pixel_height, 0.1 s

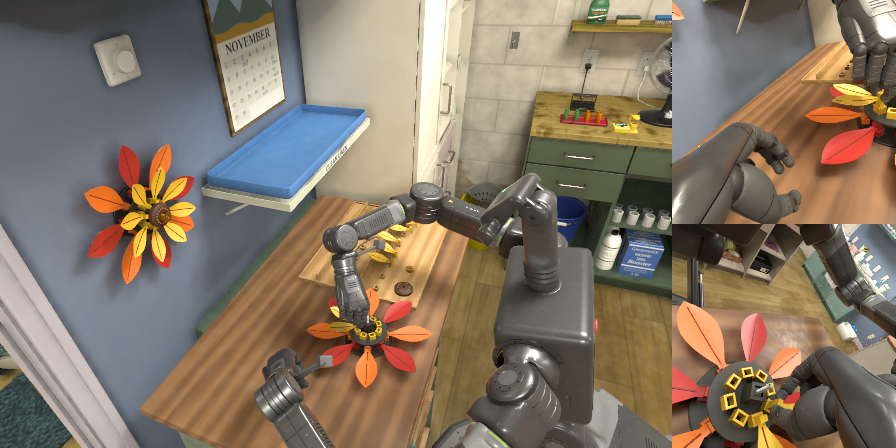R 0 842 762, -7 100 -3, 29 -1 -96, 0, tips 15 37 124, 17 57 125, 7 45 63, -10 43 56, -22 42 51. L -139 857 620, 23 93 30, 45 17 -88, 26, tips 15 -26 124, 24 -68 126, 6 -67 125, -10 -40 66, -21 -39 60. Base. Camera 920, -4 57 82, 100 6 0

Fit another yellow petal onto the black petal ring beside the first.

R356322073t502510497i501490496m500500500r499500500l500500500 L300374063500500500501t500500500i500500500m500500500r500500500l500500500 B500500500
